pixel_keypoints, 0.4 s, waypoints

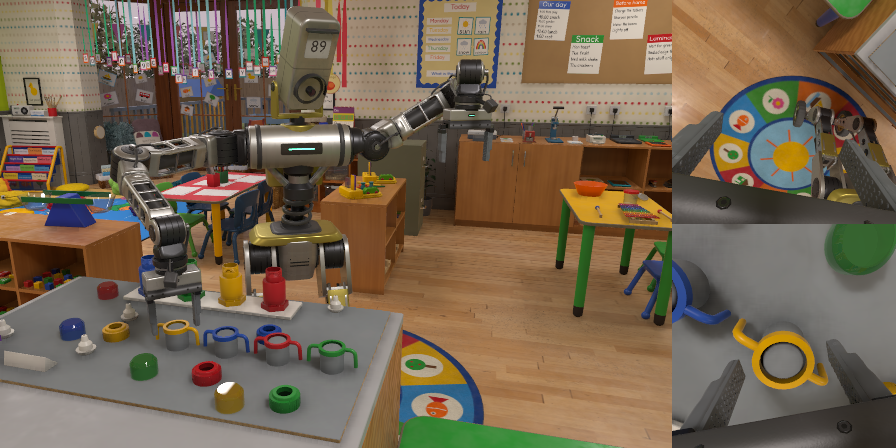R -342 213 1133, 0 96 27, -87 13 -48, 78. L 329 -172 1360, 0 96 27, -98 6 -20, 110. Base. Camera 571, 0 -96 -27

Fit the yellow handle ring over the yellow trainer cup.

R336568500356641493324651506 L630328500 B500500500
